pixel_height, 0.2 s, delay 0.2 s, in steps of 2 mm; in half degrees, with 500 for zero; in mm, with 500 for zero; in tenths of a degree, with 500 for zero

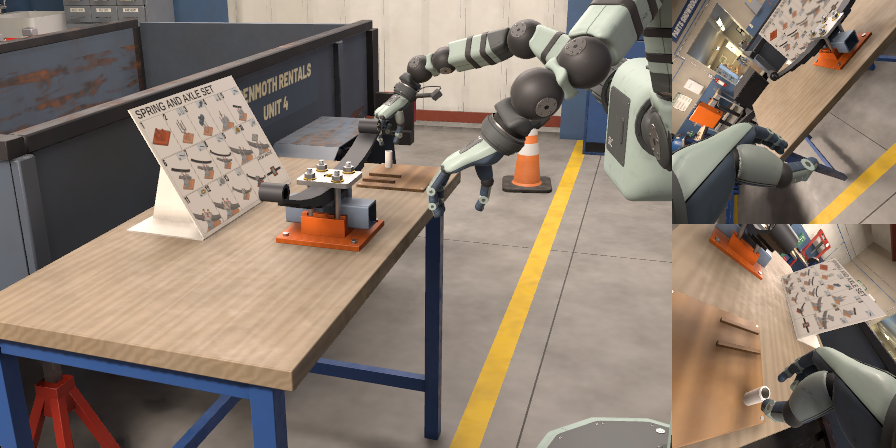R 120 510 2039, -3 100 -2, -90 -4 -44, 17, tips 13 19 104, 13 60 105, 6 36 63, -8 34 56. L 177 389 1133, 0 100 0, 94 0 -34, 40, tips 37 -22 103, 17 -75 105, 6 -75 107, -11 -74 102. Base. Camera 1388, -1 34 94, 100 3 0

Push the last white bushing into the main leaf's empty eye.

R388142437500500500501t500499500i500500500m500500500r500500500 L463208499500500500499t500500500i500501500m500501500r500499500 B500500500
